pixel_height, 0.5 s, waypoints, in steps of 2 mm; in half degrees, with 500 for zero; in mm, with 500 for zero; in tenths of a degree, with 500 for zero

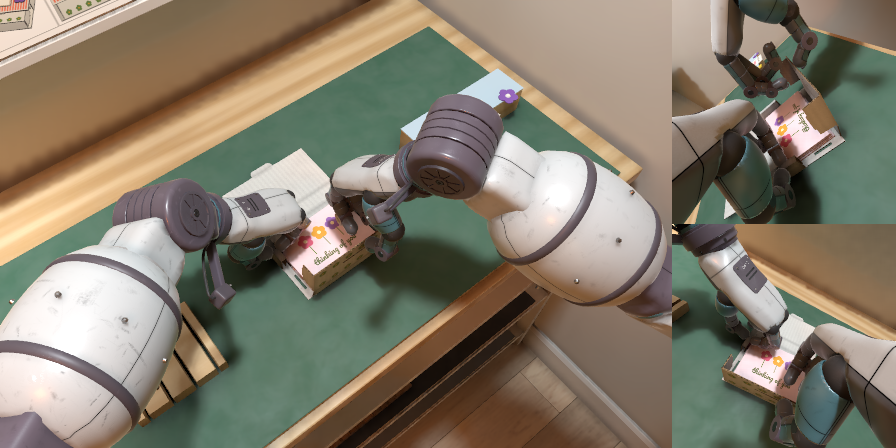R 22 705 424, -1 98 -21, -61 16 78, 11, tips 24 35 134, 26 78 136, 9 54 93. L -110 756 440, -6 99 14, -77 5 -63, 0, tips 24 -43 132, 27 -68 135, 9 -55 79. Base. Camera 1579, -2 84 54, 100 2 0

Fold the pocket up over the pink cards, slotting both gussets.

R361237437500500500495t500501500i501490500m500500500 L273250408500500500501t501488495i502512494m500500500 B500500500
